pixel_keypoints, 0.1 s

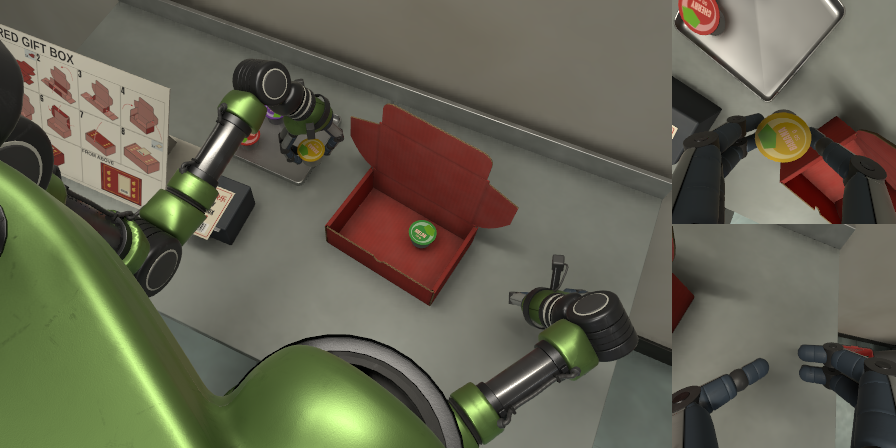R 383 129 1075, 37 -3 93, 93 5 -37, 28, tips 0 -23 129, 12 22 130, -12 22 130. L -48 -144 1214, 2 45 89, 99 -14 5, 41, tips 0 29 145, 12 -29 147, -12 -29 147. Base. Camera 1147, -2 -45 -89

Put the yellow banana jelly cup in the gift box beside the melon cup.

R712624500703606499728610501t500500499i500500500m500500500 L495359472509414472486415475t500492498i500507499m500506499
